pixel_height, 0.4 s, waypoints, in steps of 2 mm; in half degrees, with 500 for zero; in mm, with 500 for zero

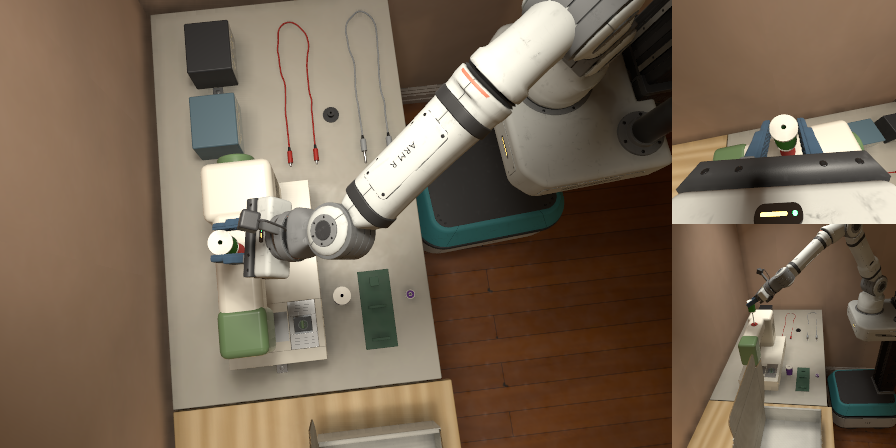R -171 815 117, -81 59 2, 2 -1 100, 37. Camera 1968, 0 98 18, 100 0 0

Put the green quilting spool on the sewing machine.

R220243573500500500494
